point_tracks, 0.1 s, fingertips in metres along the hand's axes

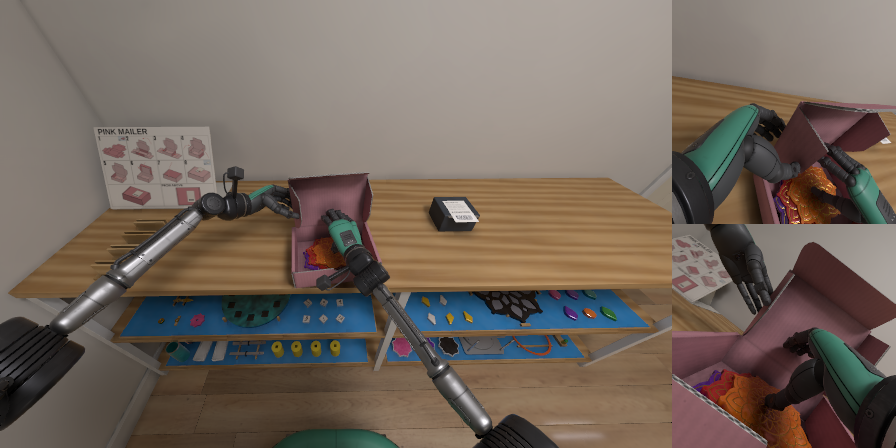R -19 30 669, -28 4 96, -26 -96 -4, 84, tips 15 0 125, 21 99 126, 4 99 125, -12 100 122, -27 99 105. L -115 -48 639, 84 36 40, 5 68 -73, 50, tips 16 -12 124, 21 -78 125, 4 -77 126, -13 -78 122, -28 -80 109. Base. Head 0 37. Camera 548, 0 -75 -67
0: (341.1, 233.1, 0.554)
1: (333.3, 249.7, 0.671)
2: (324.2, 216.3, 0.668)
3 thumb: (0.015, 0.000, 0.125)
4 index: (0.021, 0.099, 0.126)
5 middle: (0.004, 0.099, 0.125)
6 ring: (-0.012, 0.100, 0.122)
7 little: (-0.027, 0.099, 0.105)
10: (253.2, 188.4, 0.591)
11: (293.7, 214.3, 0.613)
12: (295.7, 198.7, 0.664)
13 thumb: (0.016, -0.012, 0.124)
14 index: (0.021, -0.078, 0.125)
15 middle: (0.004, -0.077, 0.126)
16 ring: (-0.013, -0.078, 0.122)
17 little: (-0.028, -0.080, 0.109)
base: (0.000, 0.000, 0.000)
head: (0.001, 0.649)

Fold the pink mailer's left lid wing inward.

0: (341.8, 236.4, 0.564)
1: (334.4, 254.3, 0.681)
2: (324.6, 217.4, 0.677)
3 thumb: (0.022, -0.018, 0.120)
5 middle: (0.004, 0.098, 0.125)
10: (253.8, 188.4, 0.593)
11: (294.2, 213.9, 0.616)
12: (296.1, 198.9, 0.666)
13 thumb: (0.018, -0.015, 0.124)
15 middle: (0.004, -0.078, 0.126)
head: (0.002, 0.649)
